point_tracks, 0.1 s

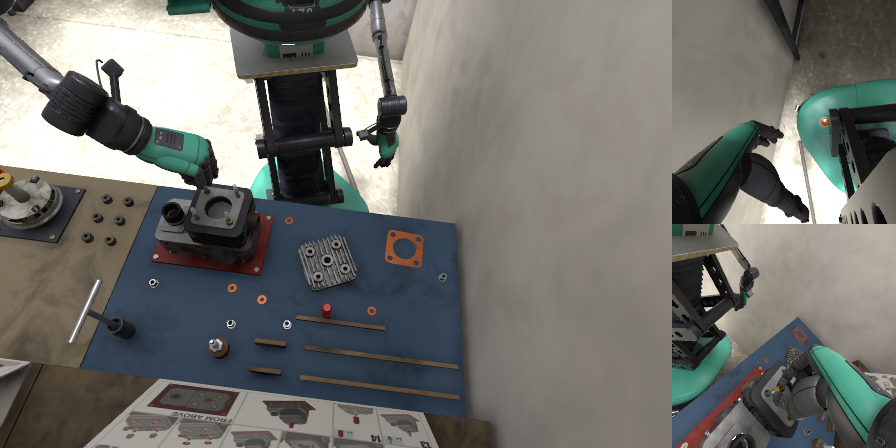R -247 -84 659, -6 48 88, 99 -9 12, 1, tips 15 35 124, 16 59 125, 6 43 72, -10 40 64, -21 39 57. L 104 -236 1152, -44 -10 89, -53 -77 -35, 96, tips 15 12 123, 21 -106 124, 4 -106 125, -13 -107 122, -28 -104 102. Base. Camera 1522, 6 -48 -87
0: (178.2, 130.3, 0.554)
1: (193.2, 177.2, 0.658)
2: (205.1, 176.3, 0.660)
3: (0.015, 0.035, 0.124)
4: (0.016, 0.059, 0.125)
5: (0.006, 0.043, 0.072)
6: (-0.010, 0.040, 0.064)
7: (-0.021, 0.039, 0.057)
10: (389.6, 145.3, 1.045)
11: (358.5, 133.1, 1.132)
12: (376.6, 164.0, 1.172)
13: (0.015, 0.012, 0.123)
14: (0.021, -0.106, 0.124)
15: (0.004, -0.106, 0.125)
16: (-0.013, -0.107, 0.122)
17: (-0.028, -0.104, 0.102)
base: (0.000, 0.000, 0.000)

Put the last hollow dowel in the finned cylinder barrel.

0: (178.2, 130.4, 0.554)
1: (193.5, 177.3, 0.658)
2: (204.8, 176.4, 0.660)
3: (0.015, 0.037, 0.124)
4: (0.016, 0.057, 0.125)
